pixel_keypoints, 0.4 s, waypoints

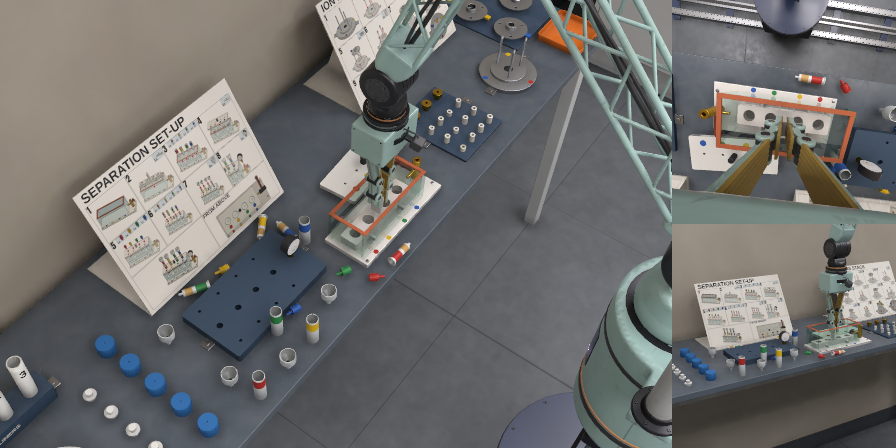R 91 -61 1846, -2 62 79, -61 62 -50, 7. Camera 1492, 1 -62 -78

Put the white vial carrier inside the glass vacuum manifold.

R544400501548446504534468497
